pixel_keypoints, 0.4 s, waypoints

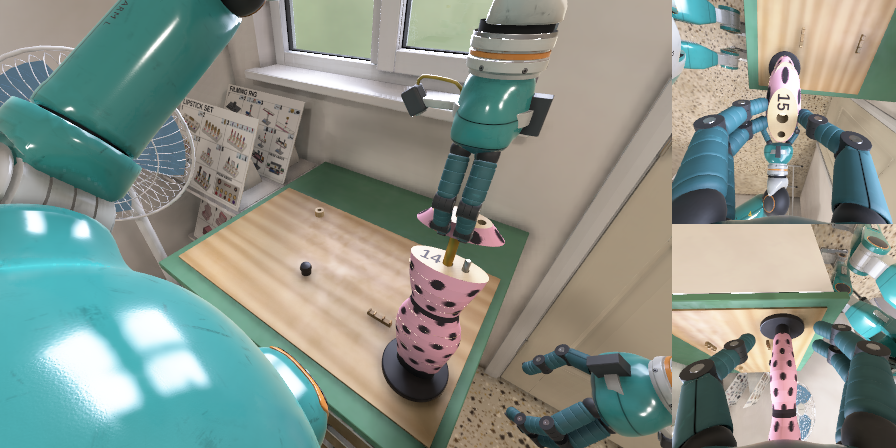R 265 232 413, -46 45 77, -56 52 -64, 64, tips 0 -41 145, 12 40 147, -12 40 147. L 142 -10 339, 3 79 61, 57 -51 64, 29, tips 0 22 145, 12 -24 146, -12 -24 146. Base. Camera 564, -1 -78 -63

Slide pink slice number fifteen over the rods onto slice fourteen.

R796746500695710503686796496m500500500 L652347532625490513616513543t500476489i500519494m500519494 B500500500
